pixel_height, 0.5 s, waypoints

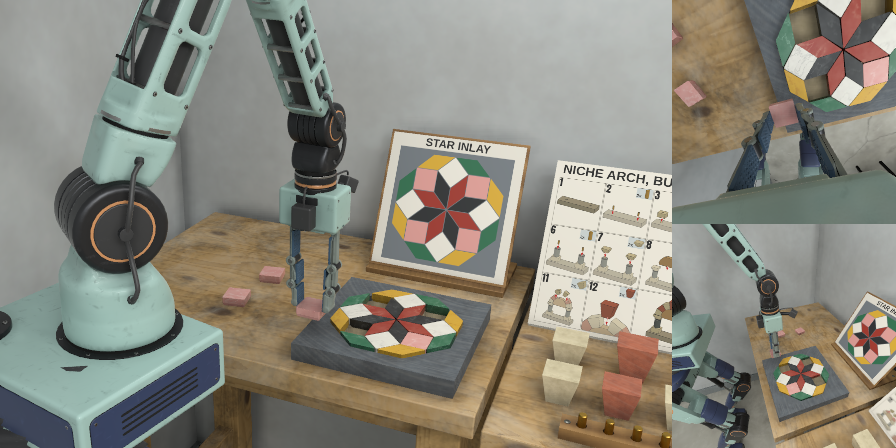R -24 563 1100, -1 100 0, 92 1 -40, 40. Base. Camera 652, 1 37 93, 100 -2 0

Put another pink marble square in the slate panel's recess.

R356302079501498499497 B500500500
